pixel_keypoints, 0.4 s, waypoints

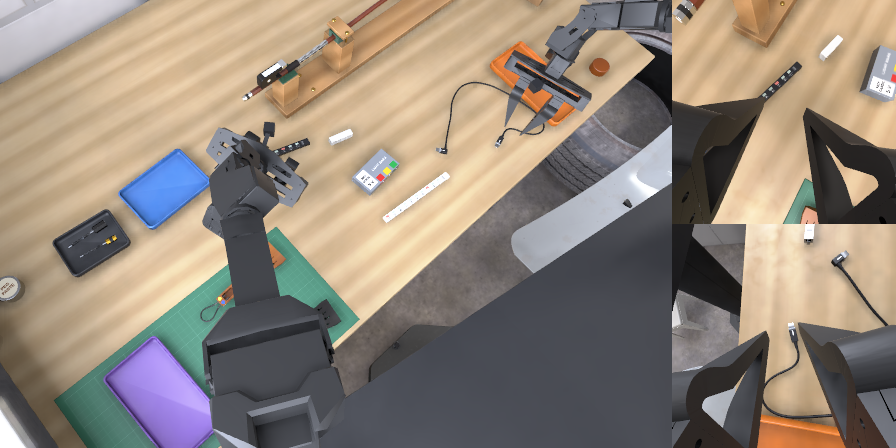R 324 -178 940, -37 71 59, -84 -54 12, 29. L -99 -106 849, 14 -22 96, 84 55 0, 38. Camera 841, 9 -36 -93

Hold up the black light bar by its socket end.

R714264515686363513662343513 L432371572469389560446354564
